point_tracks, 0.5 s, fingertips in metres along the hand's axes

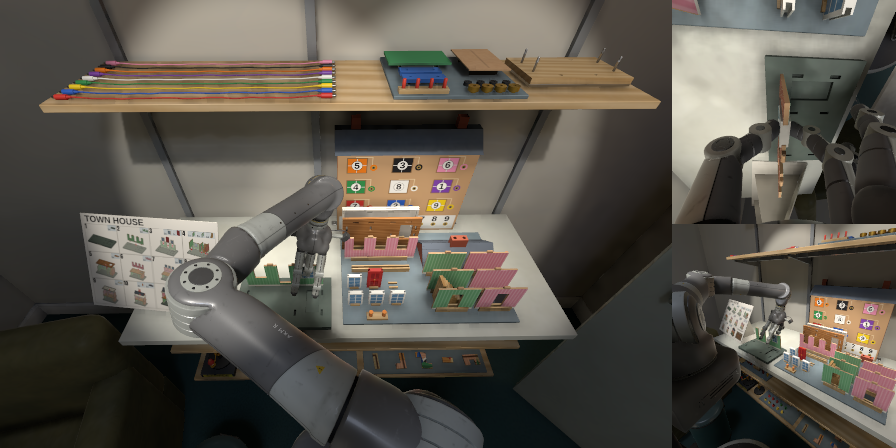R -89 130 973, -21 75 62, 1 64 -77, 6, tips 0 -16 175, 30 96 176, 0 13 178, -30 96 176. Base. Camera 891, 0 -72 -70
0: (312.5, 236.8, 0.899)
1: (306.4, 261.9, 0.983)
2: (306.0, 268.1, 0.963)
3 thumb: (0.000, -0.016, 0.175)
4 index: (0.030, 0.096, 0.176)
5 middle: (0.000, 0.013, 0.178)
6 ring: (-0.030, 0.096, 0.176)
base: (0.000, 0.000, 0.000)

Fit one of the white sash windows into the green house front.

0: (312.5, 234.0, 0.890)
1: (306.6, 257.8, 0.981)
2: (305.8, 267.7, 0.949)
3 thumb: (0.000, -0.025, 0.176)
4 index: (0.030, 0.104, 0.172)
5 middle: (0.000, 0.022, 0.178)
6 ring: (-0.030, 0.104, 0.172)
